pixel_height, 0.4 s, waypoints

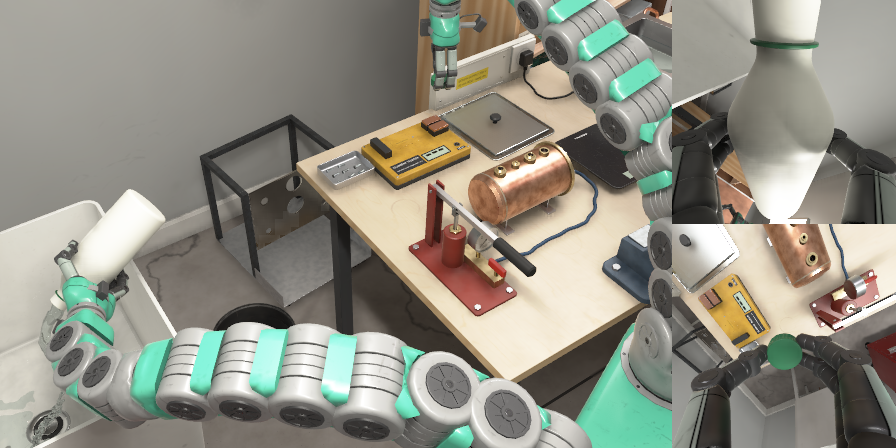R 184 835 1345, 0 100 0, 9 0 -100, 27, tips 0 -23 145, 12 21 146, -12 21 146. L -465 933 937, -20 14 97, -59 -81 -1, 72, tips 0 42 145, 12 -46 146, -12 -48 147. Camera 1176, -3 68 74, 100 4 0

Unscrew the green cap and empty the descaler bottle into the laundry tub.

R440077341500500500485t500526489i500478491m500480492 L092260242505495470485t500458487i500536493m500537494
